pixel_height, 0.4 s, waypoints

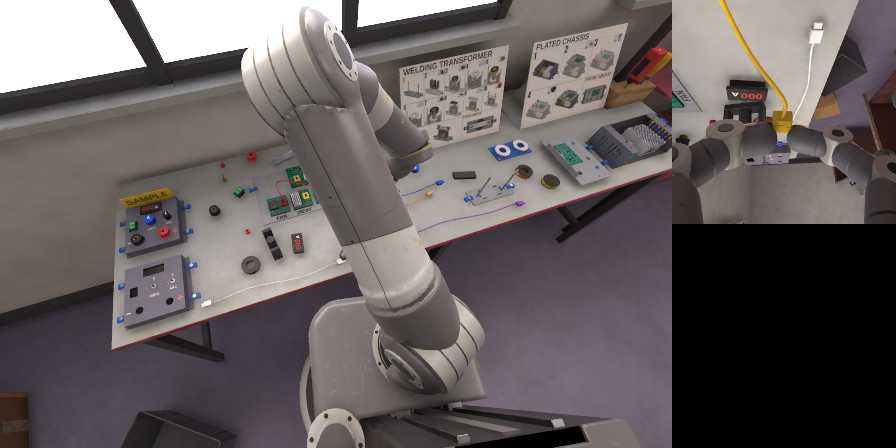R 17 711 402, -54 80 -25, 32 -9 -94, 7, tips 0 -18 159, 30 94 177, 0 12 161, -30 94 177. Base. Camera 852, 0 87 50, 100 0 0

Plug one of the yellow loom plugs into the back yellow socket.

R325245057500500500493t500514491i500499500m500479487r500499499 B500500500
